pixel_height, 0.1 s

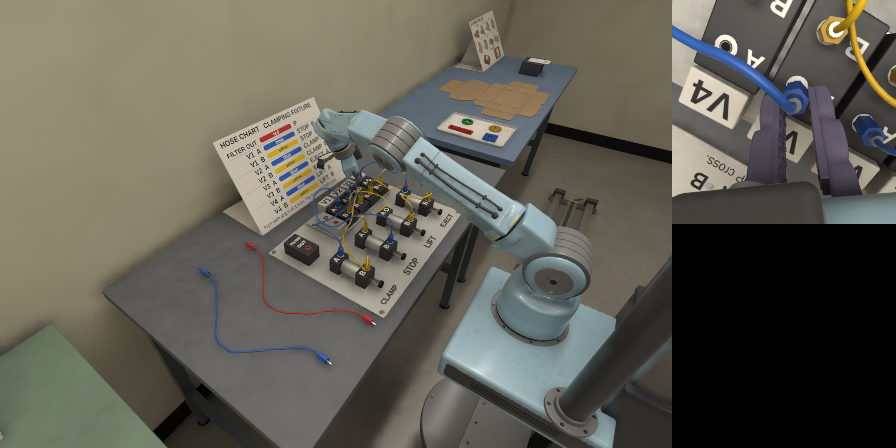R 63 649 1013, 44 90 2, 7 -2 -100, 14. Base. Camera 747, -1 64 76, 100 1 0

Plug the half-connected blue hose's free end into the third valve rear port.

R356176092501500500486 B500500500
